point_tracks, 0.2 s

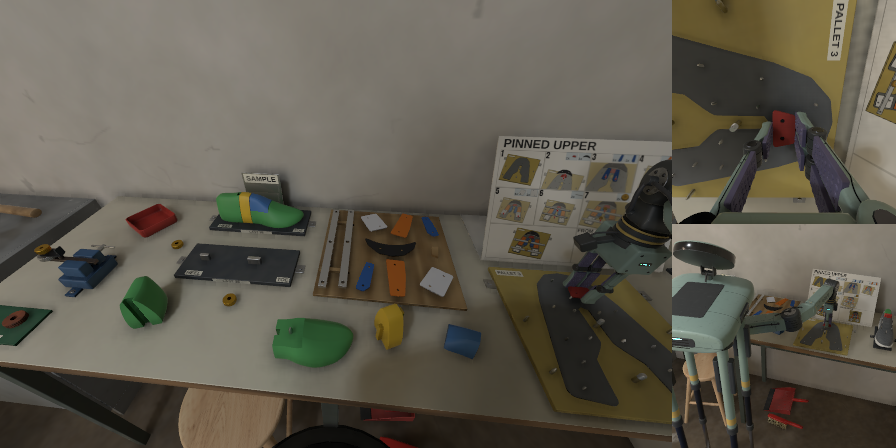R 516 134 537, 1 78 63, 10 -63 77, 27. Base. Camera 489, 0 -77 -63
0: (624.7, 245.9, 0.461)
1: (591.7, 297.2, 0.519)
2: (577.2, 278.6, 0.555)
base: (0.000, 0.000, 0.000)

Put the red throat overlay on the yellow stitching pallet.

0: (622.9, 247.1, 0.464)
1: (588.1, 295.1, 0.527)
2: (577.8, 281.9, 0.553)
